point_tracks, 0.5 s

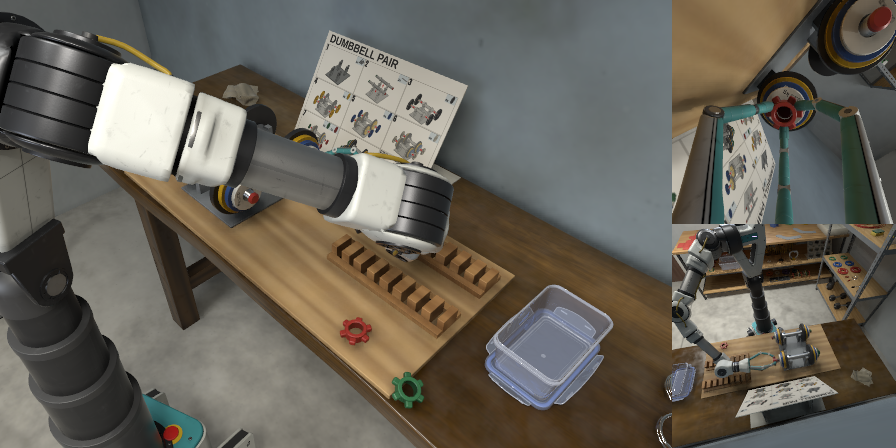R -38 -126 1204, -70 -35 62, -27 -68 -68, 35, tips 0 -24 198, 21 11 199, -20 12 198. Base. Camera 797, 0 -75 -66
0: (356.8, 182.6, 1.130)
1: (321.5, 175.6, 1.223)
2: (314.3, 157.3, 1.186)
3: (0.000, -0.024, 0.198)
4: (0.021, 0.011, 0.199)
5: (-0.020, 0.012, 0.198)
base: (0.000, 0.000, 0.000)

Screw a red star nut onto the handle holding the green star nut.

0: (355.4, 182.4, 1.130)
1: (312.2, 174.0, 1.203)
2: (322.1, 159.6, 1.209)
3: (0.000, -0.011, 0.195)
4: (0.006, 0.003, 0.194)
5: (-0.006, 0.002, 0.193)
